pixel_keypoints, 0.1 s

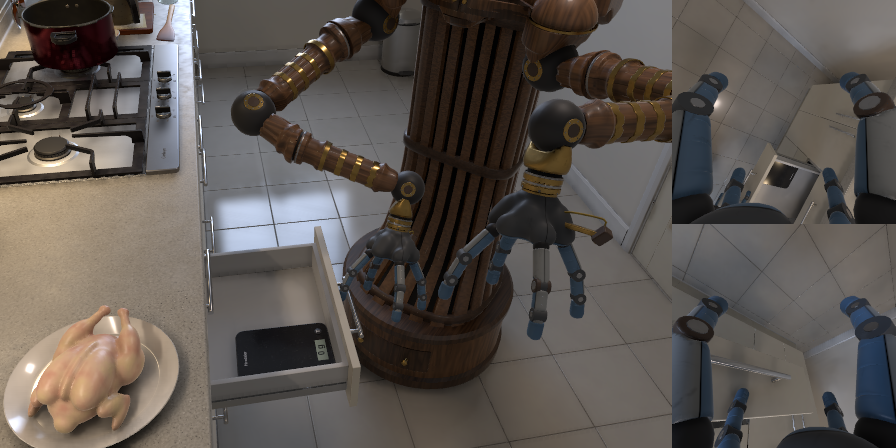R 112 185 1526, -21 96 18, 25 23 -94, 195, tips 0 -110 179, 110 0 179, 0 110 179, -101 1 181. L 286 122 1001, -16 95 26, 3 27 -96, 195, tips 0 110 179, 110 0 179, 0 -110 179, -110 0 179. Camera 1760, 3 -78 -63

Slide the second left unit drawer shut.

R534546495510595493535639497t500500500i500500500m500500500r484499494 L692506500696653500655576500m500500500
